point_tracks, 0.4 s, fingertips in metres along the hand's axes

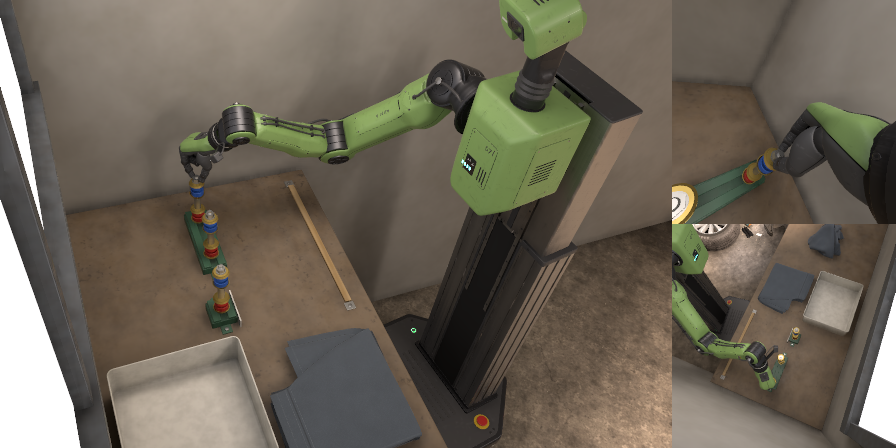R -329 -116 1603, -12 67 73, -88 -42 24, 4, tips 15 33 125, 16 60 126, 7 45 70, -10 42 62. Base. Camera 2109, 11 -68 -73
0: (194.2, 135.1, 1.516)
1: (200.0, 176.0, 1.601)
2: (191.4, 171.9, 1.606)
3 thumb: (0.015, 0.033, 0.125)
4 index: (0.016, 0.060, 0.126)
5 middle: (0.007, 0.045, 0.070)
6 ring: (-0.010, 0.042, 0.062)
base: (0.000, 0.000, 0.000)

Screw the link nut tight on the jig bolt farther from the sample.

0: (194.1, 135.1, 1.515)
1: (201.0, 176.7, 1.599)
2: (190.0, 171.3, 1.607)
3 thumb: (0.011, 0.029, 0.124)
4 index: (0.020, 0.064, 0.125)
6 ring: (-0.010, 0.042, 0.061)
